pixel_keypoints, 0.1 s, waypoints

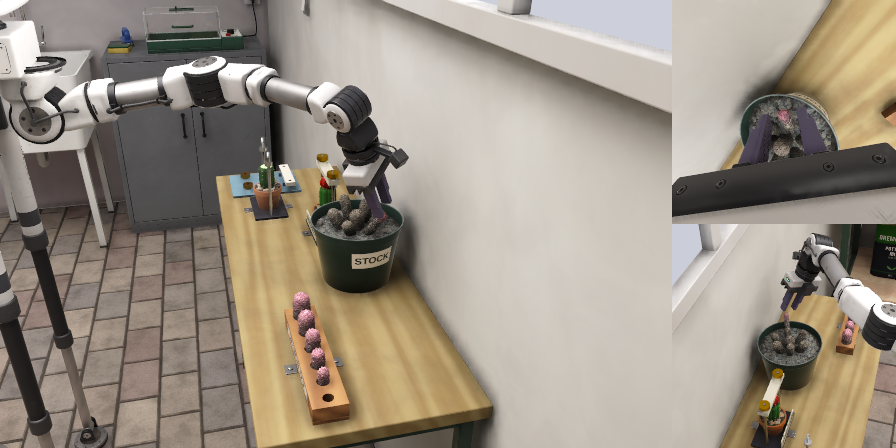R 90 -38 1188, 31 73 62, -42 68 -59, 32. Camera 1455, 0 -89 -45

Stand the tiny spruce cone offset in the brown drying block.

R528411518550466518539495515
